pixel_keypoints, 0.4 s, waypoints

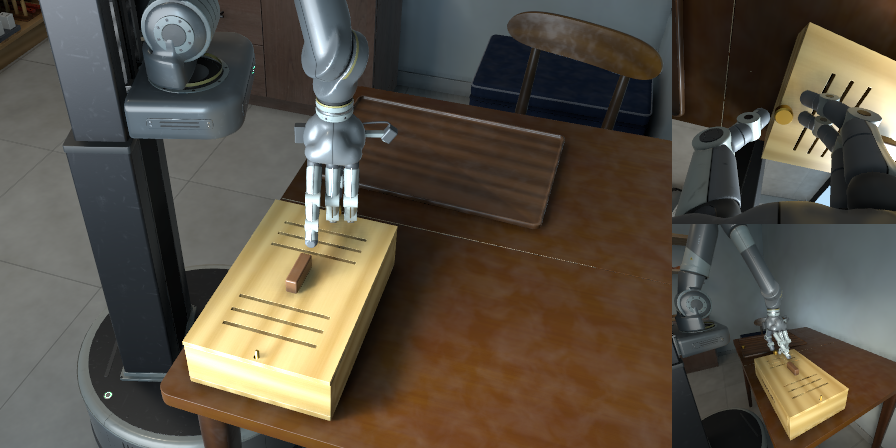R -3 -41 1310, 0 78 62, -5 62 -78, 39, tips 0 -32 176, 30 29 178, 0 30 179, -30 124 157. Base. Camera 936, 1 -77 -64

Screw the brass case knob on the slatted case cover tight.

R496378499486454494508474507t500499500i500500500m500500500r500500500 B500500500
